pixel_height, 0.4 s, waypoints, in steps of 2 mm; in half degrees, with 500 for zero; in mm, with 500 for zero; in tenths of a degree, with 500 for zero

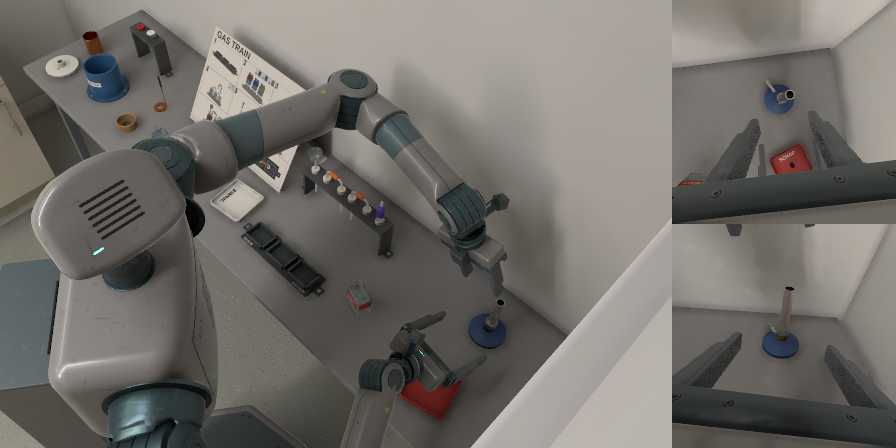R 290 1246 605, 73 42 54, 59 0 -80, 120. L 322 1111 675, 34 94 0, 64 -23 -73, 70. Base. Camera 2207, 1 81 59, 100 -1 0

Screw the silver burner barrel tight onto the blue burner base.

done
